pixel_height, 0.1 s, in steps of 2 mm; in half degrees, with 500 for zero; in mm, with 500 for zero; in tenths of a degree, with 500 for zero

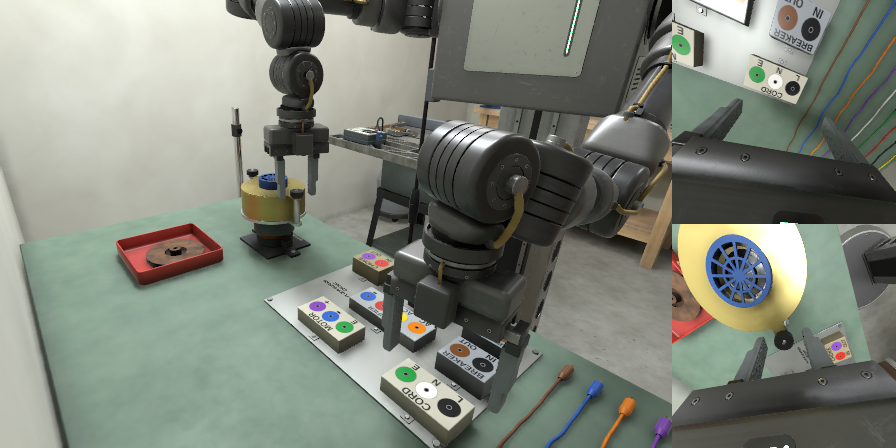R -67 245 722, 0 100 0, 92 0 40, 50. L 118 294 318, 0 100 0, 74 0 -67, 110. Base. Camera 1253, 1 40 92, 100 -3 0

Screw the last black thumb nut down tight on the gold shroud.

R296183509500500500500 L439363480 B500500500
